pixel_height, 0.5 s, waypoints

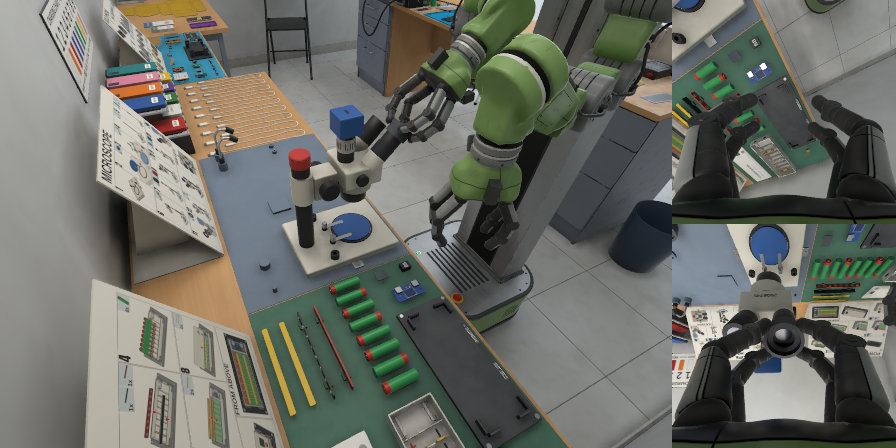R 126 330 601, -64 71 -30, 42 -1 -91, 25, tips 19 -20 146, 18 21 145, -18 20 145, -18 -20 146. L 213 414 403, 1 100 0, 100 -1 -8, 59, tips 18 38 147, 18 -37 147, -18 -38 147, -18 38 147. Base. Camera 614, 0 70 72, 100 0 0

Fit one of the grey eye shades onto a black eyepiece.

R399128279500500500485t499520491i503471487m503472488r503529487 L464232200500500500499t500500500i500500500m500500500r500500500 B500500500
